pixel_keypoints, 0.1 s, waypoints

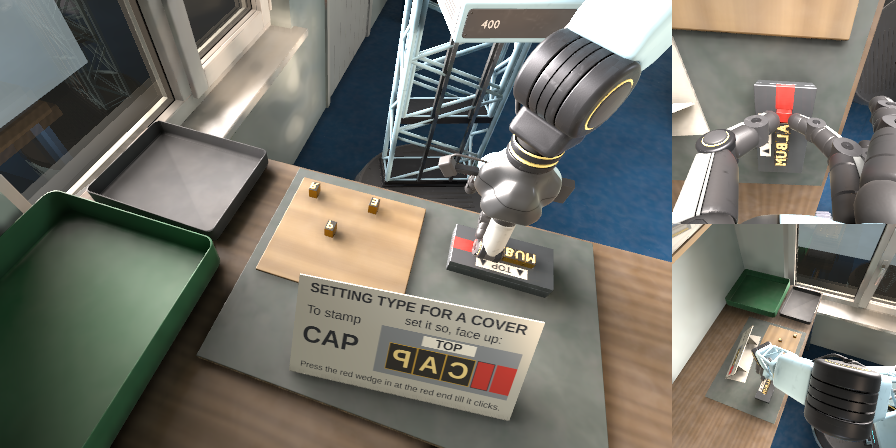R 235 23 606, -1 59 80, 32 -76 57, 9, tips 0 -18 175, 30 106 171, 0 15 176, -30 111 168. Camera 568, 1 -59 -81

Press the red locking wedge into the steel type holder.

R676440491645533485648502499t500491501i500516489m500509502r500510492
